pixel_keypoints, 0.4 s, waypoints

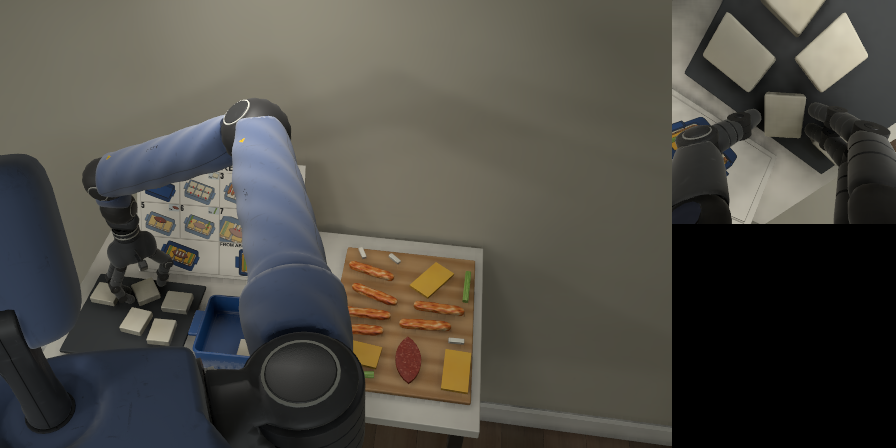R -468 151 1708, 2 71 70, -87 35 -34, 61, tips 0 -42 177, 15 41 178, -15 41 178. Camera 1332, -2 -72 -70

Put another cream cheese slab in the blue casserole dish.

R298543503321587500298600505t500508500i500494500m500494500
